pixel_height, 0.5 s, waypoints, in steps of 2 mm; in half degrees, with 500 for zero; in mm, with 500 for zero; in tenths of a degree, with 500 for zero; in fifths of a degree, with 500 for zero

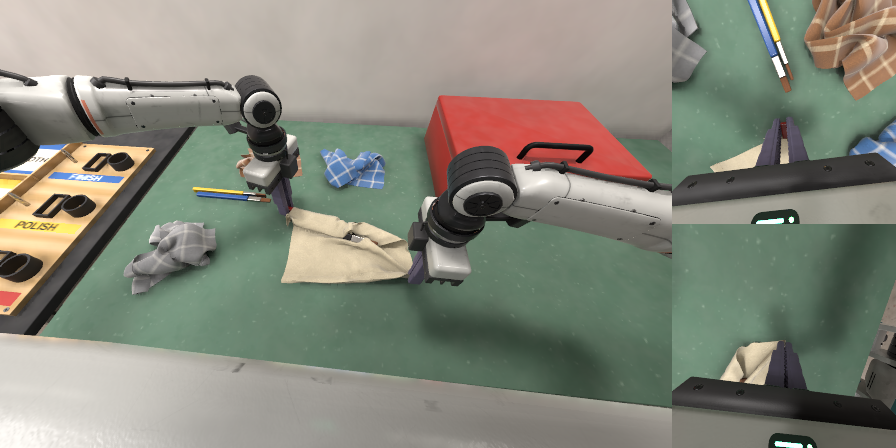R 159 444 190, 0 100 0, -12 0 -99, 2. L -123 449 371, 0 100 0, 35 0 94, 11. Base. Head 6 54. Camera 1268, 0 81 58, 100 0 0

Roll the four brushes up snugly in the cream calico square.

R414275412500500500498 L280206410500500500497 B500500500
